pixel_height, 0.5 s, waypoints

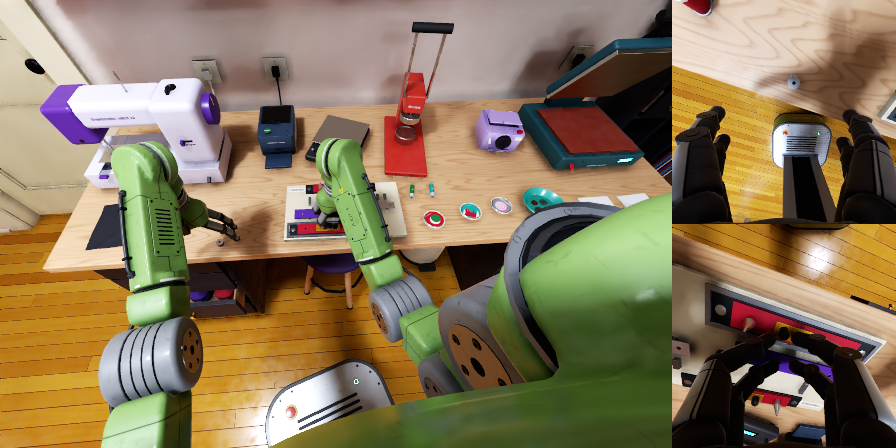R -8 642 443, -6 99 13, -91 0 -40, 16, tips 18 -16 146, 18 16 146, -18 13 145, -18 -14 145. L -323 595 340, 0 100 0, 93 0 37, 126, tips 18 74 147, 18 -74 147, -18 -74 147, -18 74 147. Camera 689, 0 84 55, 100 0 0

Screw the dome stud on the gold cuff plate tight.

R328221048500365500501t500500500i500501501m500503501r500497501 L203240095
